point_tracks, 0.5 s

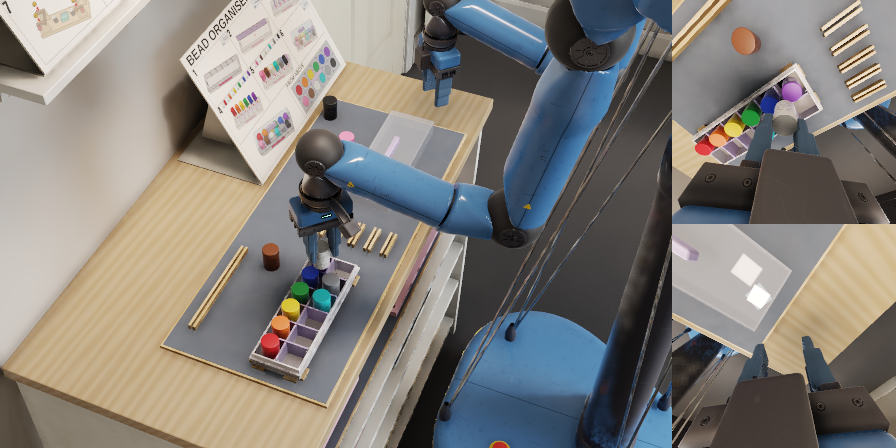R 204 -270 1997, 1 69 72, -37 -67 64, 46. L -23 44 1662, 1 68 73, 93 -28 25, 29. Base. Camera 1344, -1 -69 -72
0: (438.6, 42.9, 1.911)
1: (441.7, 100.8, 1.976)
2: (427.8, 81.9, 2.019)
10: (319.8, 199.2, 1.574)
11: (334.7, 244.7, 1.668)
12: (307.8, 252.8, 1.656)
base: (0.000, 0.000, 0.000)

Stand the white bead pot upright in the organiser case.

0: (438.5, 43.0, 1.910)
1: (441.6, 100.8, 1.976)
2: (427.7, 81.9, 2.019)
10: (309.7, 244.6, 1.509)
11: (317.4, 292.4, 1.599)
12: (306.0, 295.9, 1.594)
